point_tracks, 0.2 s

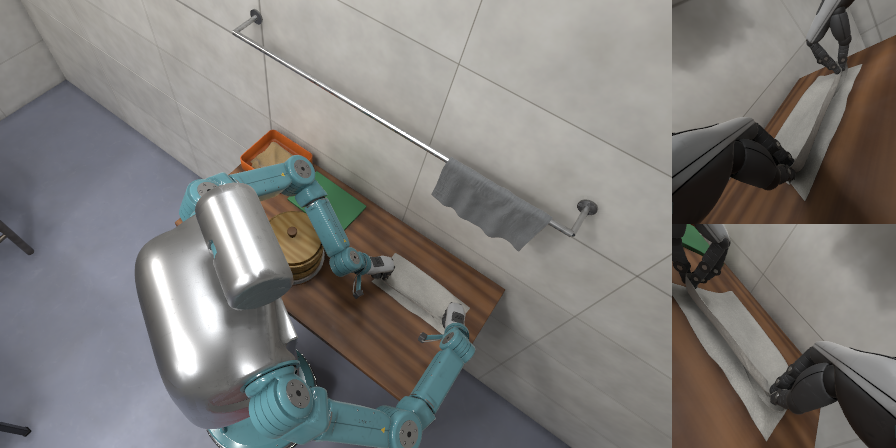R 336 292 1404, 0 36 93, 38 -86 34, 0, tips 15 41 124, 23 48 125, 4 48 126. L 146 166 1465, 9 44 89, -92 37 -9, 0, tips 13 -43 124, 22 -49 125, 3 -47 126. Base. Camera 1372, 6 -50 -87
0: (455.4, 311.8, 1.293)
1: (444.9, 322.2, 1.401)
2: (446.8, 316.1, 1.408)
3: (0.015, 0.041, 0.124)
4: (0.023, 0.048, 0.125)
5: (0.004, 0.048, 0.126)
10: (381.2, 261.4, 1.358)
11: (378.4, 276.6, 1.464)
12: (384.1, 274.2, 1.466)
13: (0.013, -0.043, 0.124)
14: (0.022, -0.049, 0.125)
15: (0.003, -0.047, 0.126)
base: (0.000, 0.000, 0.000)

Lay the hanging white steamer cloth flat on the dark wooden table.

0: (455.0, 312.8, 1.296)
1: (444.5, 323.8, 1.404)
2: (446.4, 317.7, 1.411)
3: (0.017, 0.062, 0.116)
4: (0.019, 0.034, 0.119)
5: (0.005, 0.040, 0.121)
10: (381.0, 262.7, 1.360)
11: (377.7, 278.0, 1.466)
12: (383.7, 275.6, 1.468)
13: (0.018, -0.061, 0.116)
14: (0.019, -0.034, 0.119)
15: (0.005, -0.040, 0.122)
